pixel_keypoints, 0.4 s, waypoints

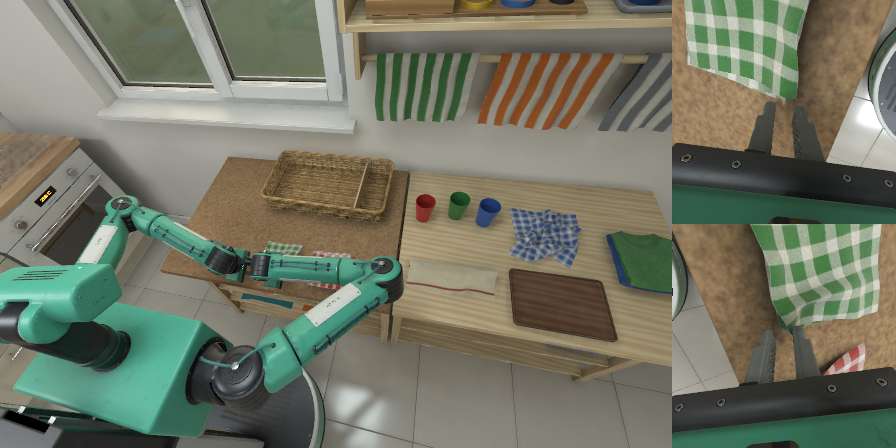R -185 185 1141, 18 26 95, 17 -96 23, 19. L -323 169 1171, 18 26 95, -18 96 -23, 19. Base. Camera 1038, -11 -58 -80

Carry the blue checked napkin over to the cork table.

R436538433445569425449548438 L385528443399559434404539447 B500500500
